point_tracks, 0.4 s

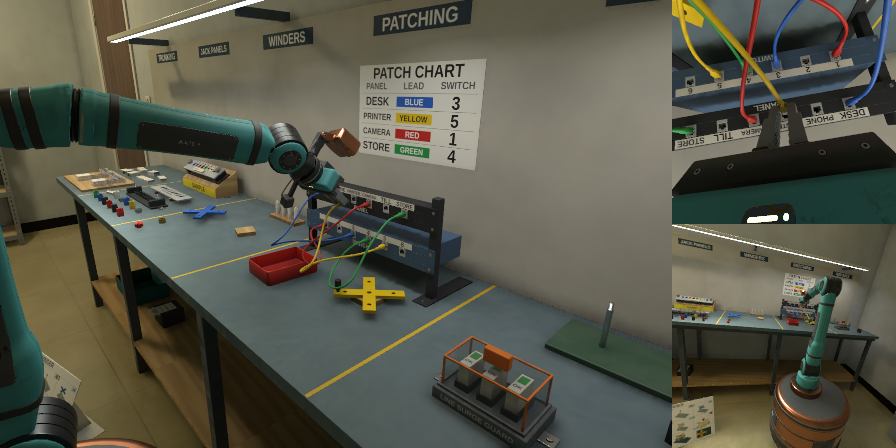R 8 -60 1031, 52 44 73, -74 -21 64, 12. Base. Camera 1284, 0 -95 -31
0: (311.1, 173.4, 0.943)
1: (342.9, 199.8, 1.021)
2: (333.5, 197.7, 1.042)
base: (0.000, 0.000, 0.000)

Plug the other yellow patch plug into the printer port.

0: (316.8, 173.9, 0.948)
1: (345.9, 197.9, 1.033)
2: (339.7, 196.6, 1.046)
